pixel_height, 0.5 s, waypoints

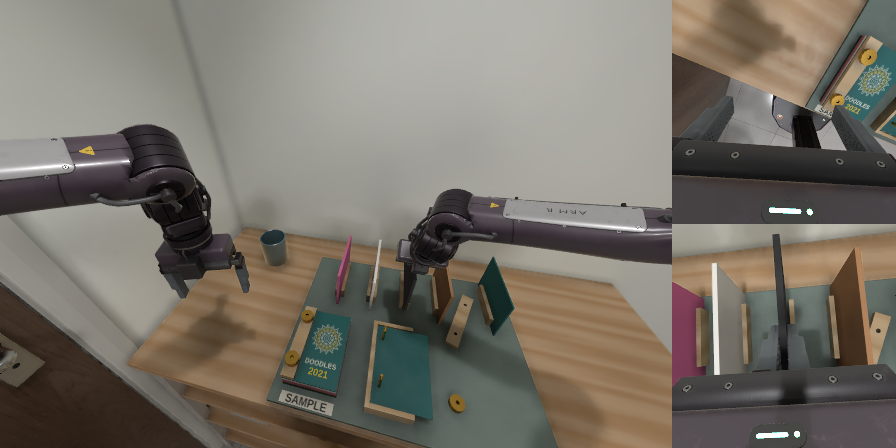R 211 479 469, 10 82 56, 97 3 -22, 7. L -243 395 313, 0 100 0, 99 0 11, 110. Base. Camera 659, 0 60 80, 100 0 0

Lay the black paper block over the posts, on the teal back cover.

R424277213514500563493 L214287264500500500500 B500500500
